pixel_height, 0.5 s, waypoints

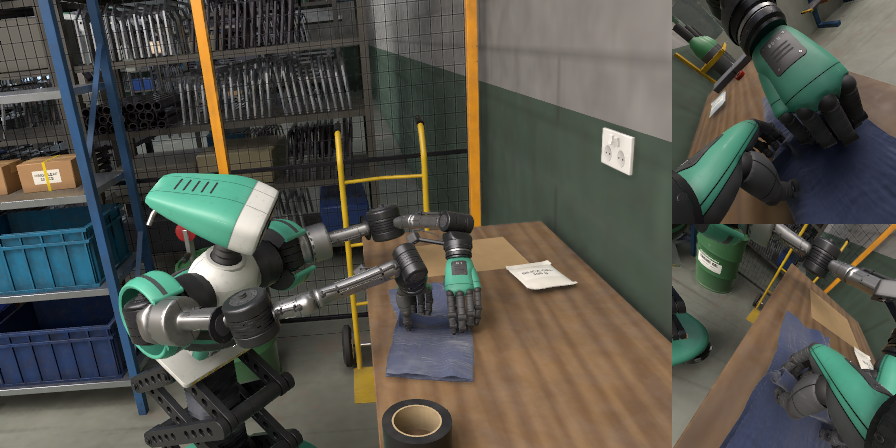R 104 626 1143, 0 100 1, 14 -1 99, 11, tips 16 39 122, 21 63 125, 4 65 125, -13 63 123, -28 62 109. L 210 626 1145, 0 100 -2, 14 2 99, 56, tips 14 -16 124, 21 -90 125, 3 -85 125, -13 -79 121, -28 -81 109. Camera 642, -3 31 95, 100 10 0

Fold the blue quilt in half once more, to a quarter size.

R409328006499500501490t502517494i500488497m500493498r500497499l500500500 L456323004501500501461t503477496i500521499m501508499r500503500l501503500
